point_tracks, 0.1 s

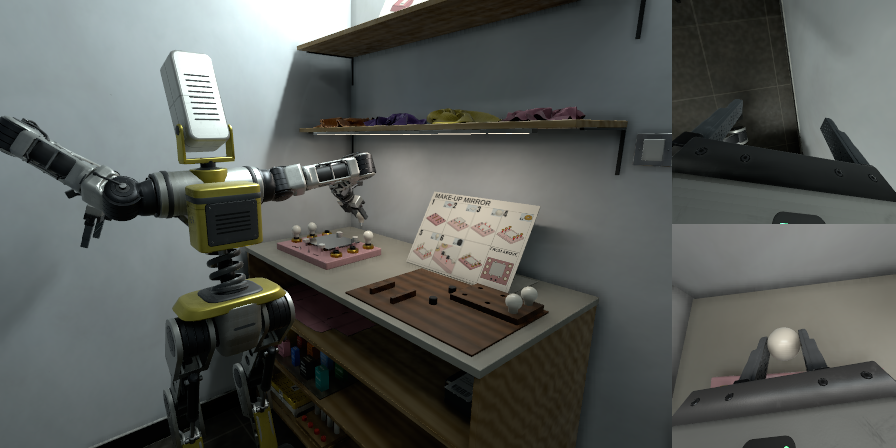R 112 -37 1751, 50 60 63, 70 14 -70, 40. L -795 49 1270, -32 94 12, -27 -21 94, 110. Base. Camera 493, -1 -97 -22
0: (347.2, 197.5, 1.676)
1: (355.1, 213.8, 1.772)
2: (365.1, 215.5, 1.730)
10: (99.3, 203.0, 1.255)
11: (96.2, 233.2, 1.331)
12: (83.5, 243.2, 1.209)
base: (0.000, 0.000, 0.000)

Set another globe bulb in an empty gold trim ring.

0: (345.4, 197.6, 1.676)
1: (346.4, 213.7, 1.779)
2: (358.0, 214.6, 1.757)
10: (99.3, 203.0, 1.255)
11: (96.2, 233.2, 1.331)
12: (83.6, 243.2, 1.209)
